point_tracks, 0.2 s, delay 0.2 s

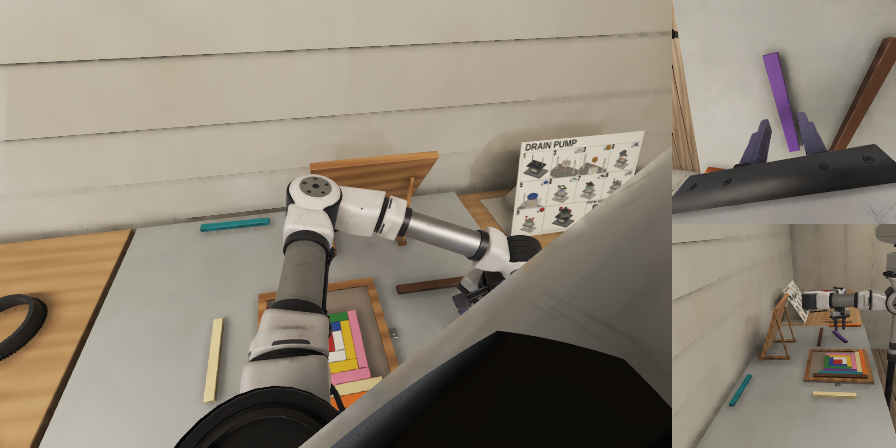R 312 214 617, 0 69 72, -55 -60 58, 38. Base. Camera 660, 0 -68 -73
0: (493.6, 289.7, 0.530)
1: (482.5, 327.0, 0.600)
2: (461.1, 306.8, 0.634)
base: (0.000, 0.000, 0.000)

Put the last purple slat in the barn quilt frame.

0: (488.9, 294.8, 0.548)
1: (478.8, 330.4, 0.618)
2: (458.1, 310.6, 0.651)
